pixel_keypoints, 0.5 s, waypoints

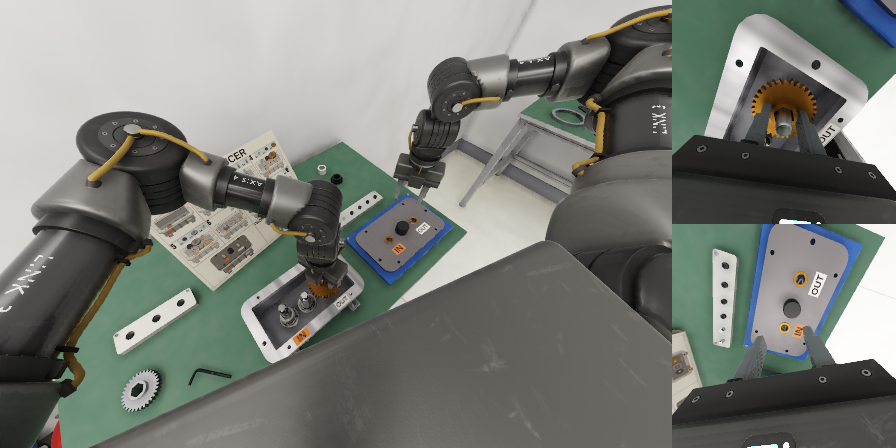R 205 -78 635, 0 57 82, 94 29 -20, 52. L -31 146 595, 0 56 83, 83 46 -31, 36. Base. Camera 665, 0 -57 -82

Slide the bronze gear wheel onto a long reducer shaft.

R584407498558453499584463499 L485556522491587529484580510 B500500500
